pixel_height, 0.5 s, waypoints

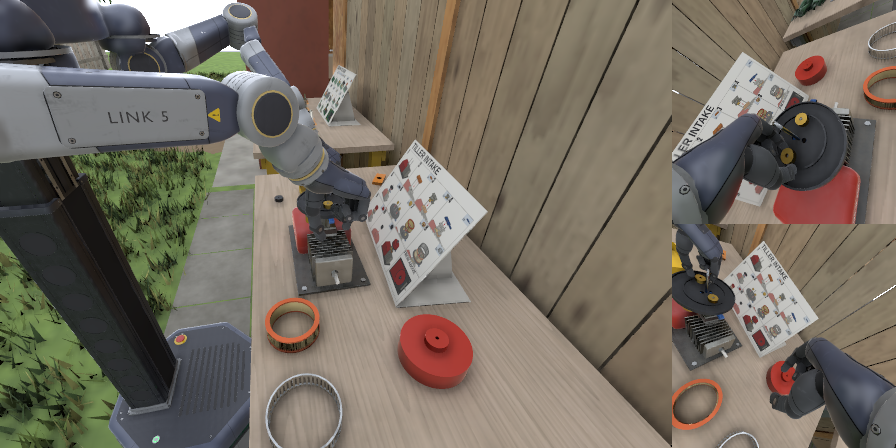R 1 282 405, 0 100 1, 80 0 60, 22, tips 15 21 124, 15 72 126, 6 44 74, -10 40 66, -21 39 59. L -31 384 744, -1 100 1, -85 -1 52, 12, tips 15 -28 125, 15 -67 126, 6 -43 74, -10 -40 65, -21 -39 60. Base. Camera 606, 1 56 83, 100 -1 0

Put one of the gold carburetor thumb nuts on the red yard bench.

R333227324500500500499t500501500i500500500m500500500r500500500l500500501 L322188221499484500488t501488496i502512497m500500497r500500497l501500497 B500500500
